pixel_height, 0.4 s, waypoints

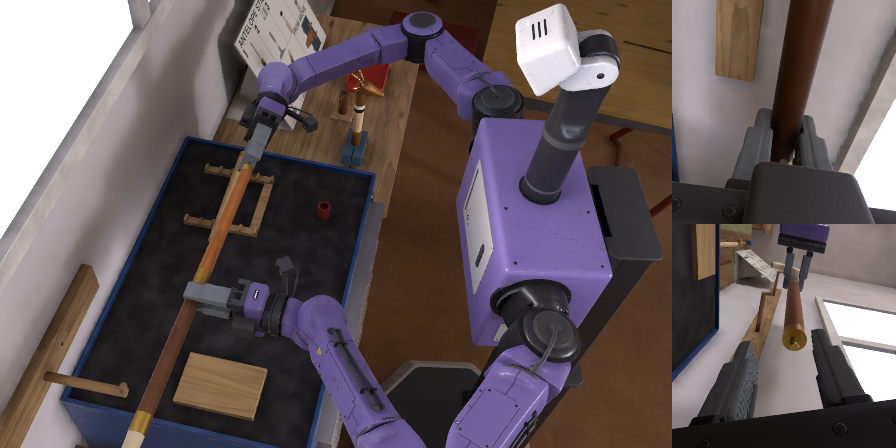R -106 1009 907, -22 6 -97, 32 -94 -13, 46. L -175 1007 603, -98 2 22, -2 -100 -1, 23. Base. Camera 1237, 5 80 60, 100 -6 0

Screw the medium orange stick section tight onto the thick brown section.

R245159172592479532500 L175342231499499501478 B500500500
